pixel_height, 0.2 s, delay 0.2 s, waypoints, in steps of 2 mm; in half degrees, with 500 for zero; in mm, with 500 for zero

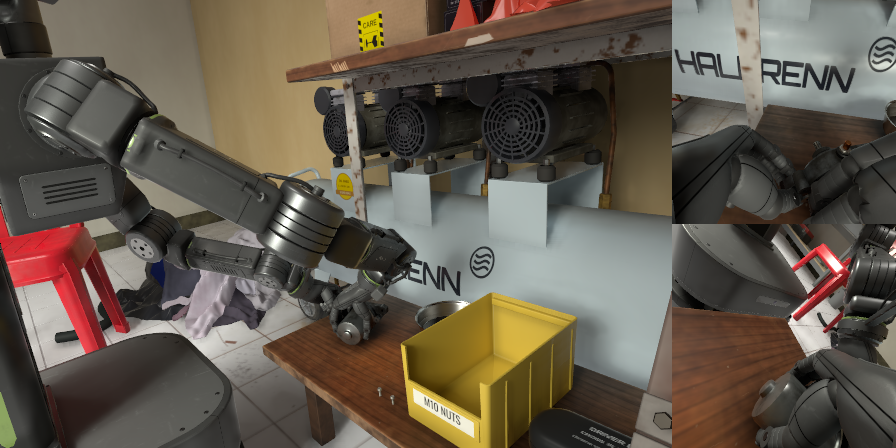R -15 456 830, 2 100 5, -93 0 38, 41, tips 15 11 104, 17 65 105, 4 64 105, -11 64 102, -24 65 91. L -23 460 909, 55 75 -36, -39 -15 -91, 8, tips 13 -26 105, 19 -45 105, 5 -47 105, -8 -34 48, -18 -35 43. Camera 727, -3 26 97, 99 11 0

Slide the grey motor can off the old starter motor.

R349334135500502500487t501544483i500474493m501481494r501492498l501495500 L347315134484501508492t502484495i499507497m500504499r500500500l500500500
